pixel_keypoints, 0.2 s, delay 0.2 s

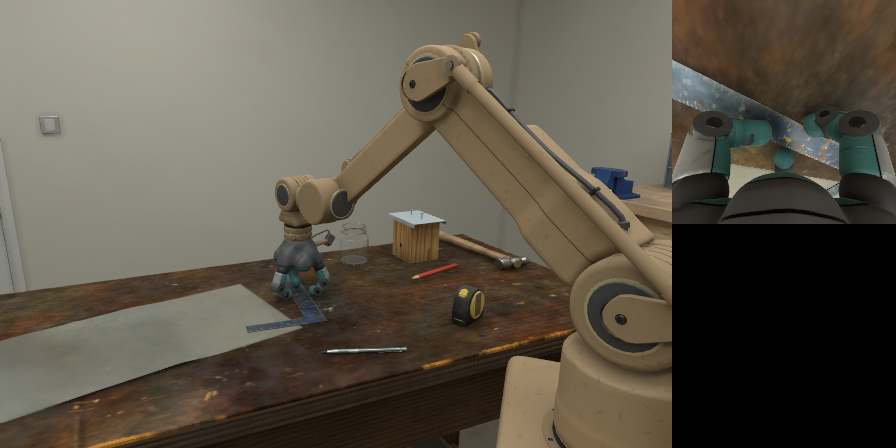R -82 144 1063, -1 96 29, 32 28 -91, 40, tips 0 -24 105, 28 16 110, -29 17 110. Camera 413, -1 -97 -25

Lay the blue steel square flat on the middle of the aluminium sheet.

R461507495460580489464591502t500500500i489494492m511494492
